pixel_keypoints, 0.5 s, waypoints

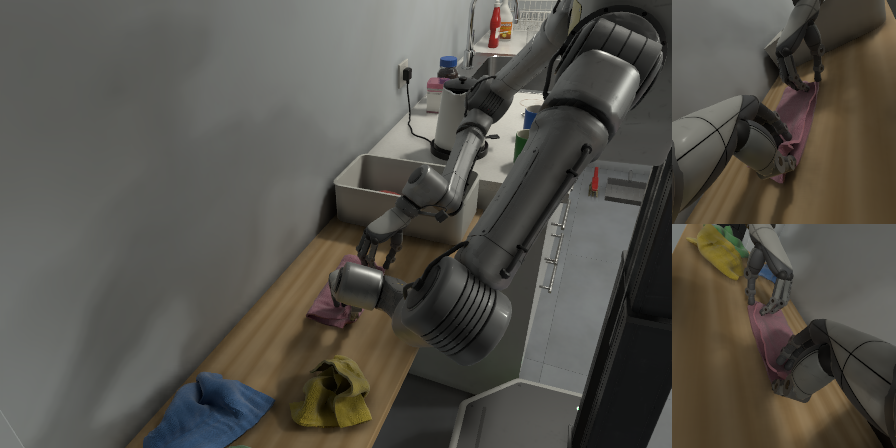R 109 104 1295, -9 87 48, -90 13 -42, 24, tips 15 31 134, 25 71 135, 7 71 135, -11 71 131. L 33 189 1169, 2 74 68, 23 66 -72, 24, tips 15 -30 134, 25 -71 135, 6 -71 135, -11 -71 131. Camera 818, -6 -84 -54

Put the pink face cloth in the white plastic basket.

R559488504558549502546553505t500499500i500501500m500501500r500500500 L517577474519642478514622474t500500500i500499500m500500500r500501500
